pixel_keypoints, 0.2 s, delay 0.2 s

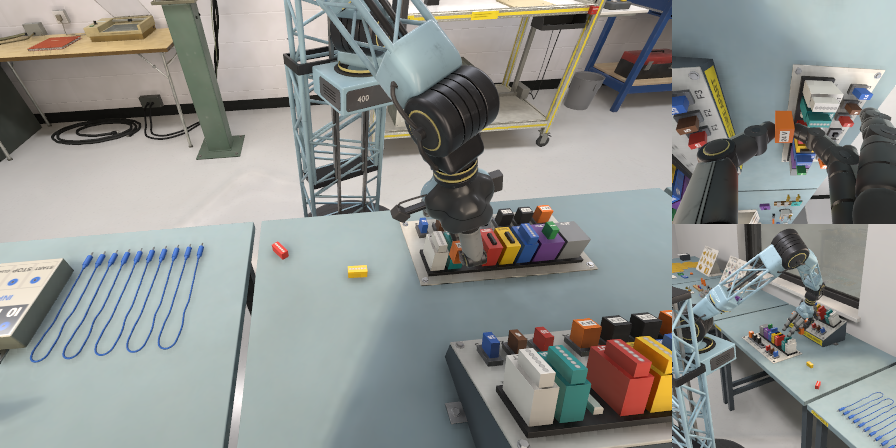R 226 39 600, 32 63 71, -12 -72 69, 17, tips 0 -21 175, 30 105 172, 0 19 177, -30 97 176. Camera 585, -3 -73 -68

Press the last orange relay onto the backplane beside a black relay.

R642412623646485617641473598t500531485i500499500m500455473r500499501
